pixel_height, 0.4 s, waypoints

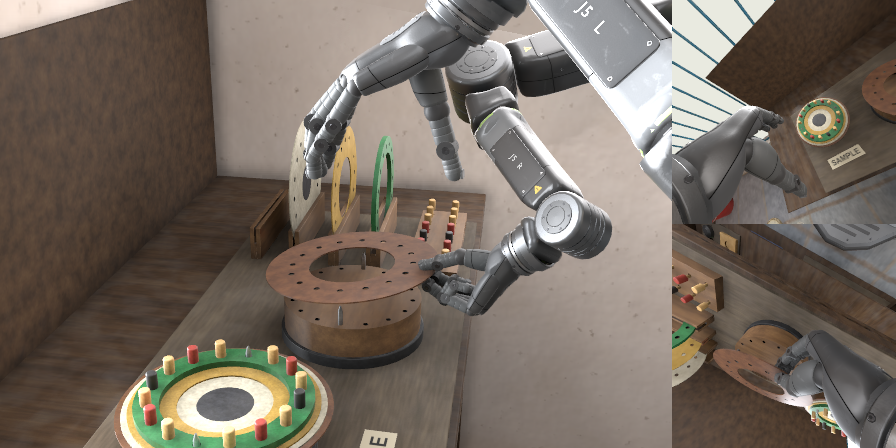R 126 490 1001, -89 5 46, 6 100 2, 0, tips 15 39 124, 23 50 125, 7 50 125, -10 43 56, -22 42 51. L 45 226 681, 0 100 0, 98 0 -21, 96, tips 15 12 123, 21 -106 124, 4 -106 125, -13 -107 122, -28 -104 102. Base. Camera 620, 0 39 92, 100 0 0

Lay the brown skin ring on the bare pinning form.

R428283111500501500501t504534483i496484492m497483490r500500500l500500500 L386163394 B500500500
